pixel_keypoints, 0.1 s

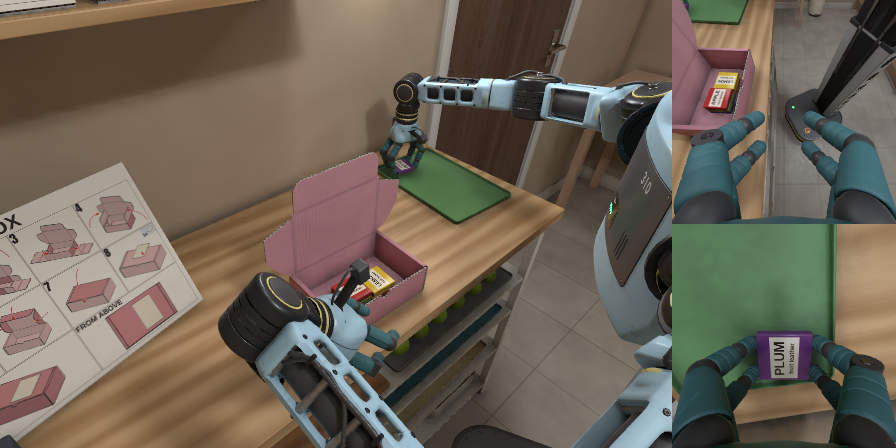R 187 -172 1254, 0 79 61, -89 28 -37, 53, tips 19 -34 131, 19 35 131, -19 35 131, -19 -34 131. L 46 153 610, 54 28 80, 65 47 -60, 40, tips 19 28 131, 19 -28 131, -19 -28 131, -19 28 131. Base. Camera 659, 1 -79 -61

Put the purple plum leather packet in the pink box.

R569335484573392483556399487t500511498i500483497m500483497r500517497 L484650499548684497517641502i500500500m500500500r500500500 B500500500
